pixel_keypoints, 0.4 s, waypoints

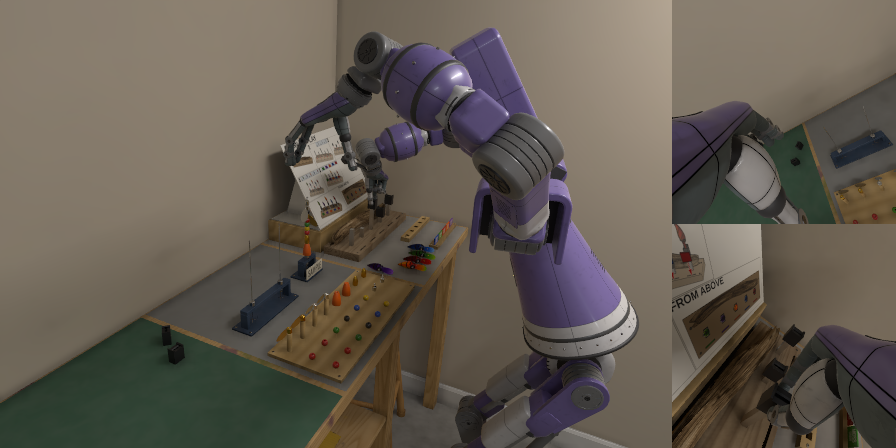R 131 -83 1718, -2 93 37, 46 -32 83, 7, tips 15 29 124, 16 58 126, 7 45 63, -10 43 56. L -24 -120 938, -3 92 38, 94 15 -30, 96, tips 15 12 123, 21 -106 124, 4 -106 125, -13 -107 122. Base. Camera 711, 3 -92 -38

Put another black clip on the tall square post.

R538417502535467505537465500t501510497i501491497m500500500r500500500 L487310500
